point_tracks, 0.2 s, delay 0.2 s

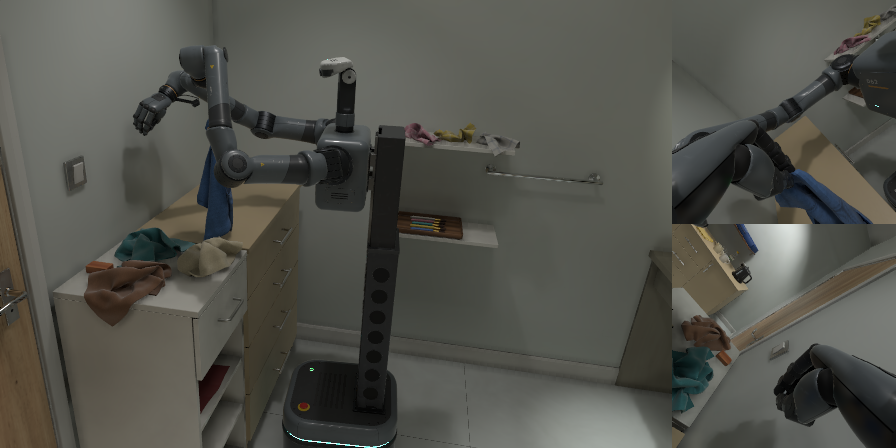R -643 -316 1786, -46 87 18, -22 9 -97, 0, tips 16 44 121, 24 55 125, 6 52 126, -13 51 121. L -382 -361 1721, -2 87 50, -18 49 -86, 0, tips 15 -39 124, 24 -50 125, 6 -52 125, -13 -48 121. Base. Camera 1735, 5 -92 -38
0: (159.2, 97.2, 1.764)
1: (146.6, 129.8, 1.796)
2: (143.2, 129.3, 1.776)
3: (0.016, 0.044, 0.121)
4: (0.024, 0.055, 0.125)
5: (0.006, 0.052, 0.126)
6: (-0.013, 0.051, 0.121)
10: (213.9, 75.1, 1.661)
11: (216.4, 113.2, 1.712)
12: (218.7, 111.3, 1.729)
13: (0.015, -0.039, 0.124)
14: (0.024, -0.050, 0.125)
15: (0.006, -0.052, 0.125)
16: (-0.013, -0.048, 0.121)
base: (0.000, 0.000, 0.000)

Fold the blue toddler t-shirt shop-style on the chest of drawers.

3: (0.016, 0.043, 0.120)
4: (0.024, 0.054, 0.125)
5: (0.006, 0.051, 0.126)
10: (213.8, 75.0, 1.661)
11: (216.3, 113.1, 1.712)
12: (218.6, 111.2, 1.729)
13: (0.023, -0.078, 0.102)
14: (0.022, -0.027, 0.113)
15: (0.006, -0.041, 0.119)
16: (-0.012, -0.048, 0.120)
